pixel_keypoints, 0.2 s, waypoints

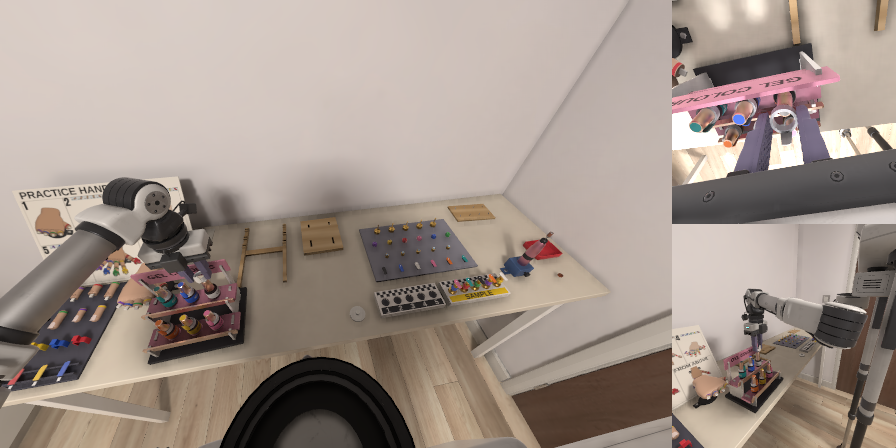R -320 118 522, 0 71 71, 97 -17 17, 26. Base. Head -10 45. Camera 629, 0 -71 -71

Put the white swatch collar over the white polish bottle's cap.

R339527510356579509373574507 B500501500 E499500
